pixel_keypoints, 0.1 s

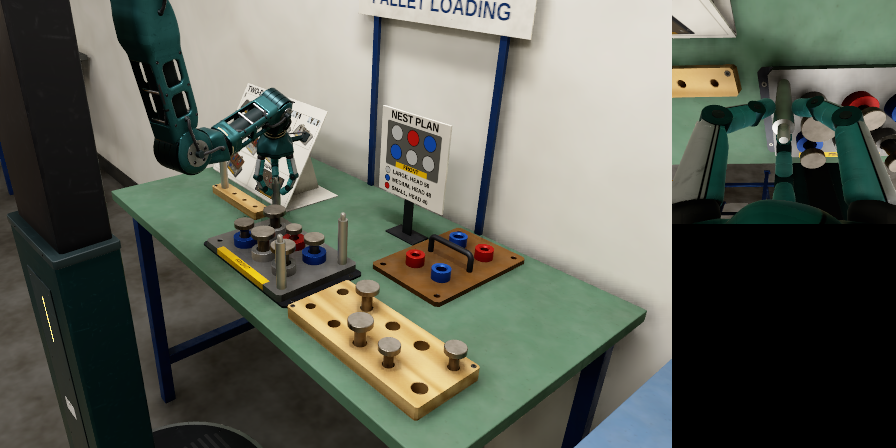R -152 -91 1467, -2 89 45, 14 44 -89, 22, tips 0 -20 152, 16 9 152, -17 10 152. Base. Camera 1511, 1 -90 -45

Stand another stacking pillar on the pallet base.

R437363493438426495440437490t500498499i502502499m498501499 B500500500
